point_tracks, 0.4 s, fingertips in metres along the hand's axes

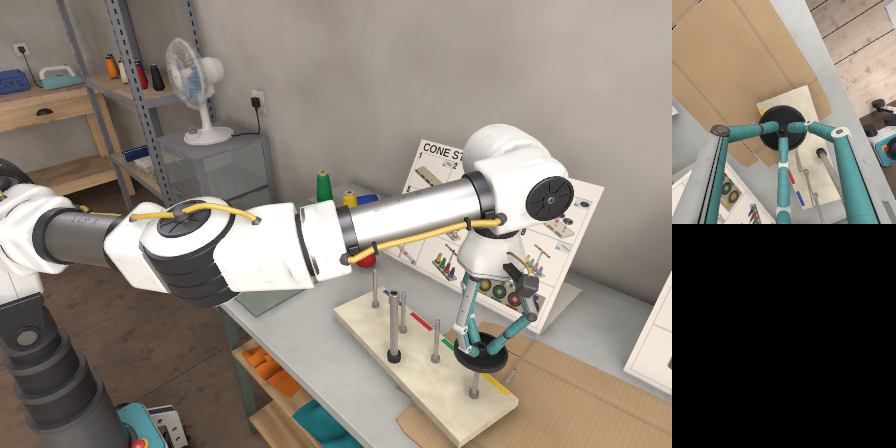R 214 182 641, 7 87 48, -94 -10 32, 14, tips 0 -16 199, 10 6 198, -12 6 199. Base. Camera 630, -6 -86 -50
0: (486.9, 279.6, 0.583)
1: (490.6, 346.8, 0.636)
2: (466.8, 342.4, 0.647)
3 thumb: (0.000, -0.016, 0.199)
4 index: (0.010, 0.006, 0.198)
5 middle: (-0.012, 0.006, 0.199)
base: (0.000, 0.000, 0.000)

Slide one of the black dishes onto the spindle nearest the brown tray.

0: (486.7, 284.3, 0.586)
1: (485.4, 349.8, 0.641)
2: (471.4, 347.1, 0.648)
3 thumb: (0.000, -0.006, 0.196)
4 index: (0.000, -0.001, 0.194)
5 middle: (-0.003, -0.001, 0.195)
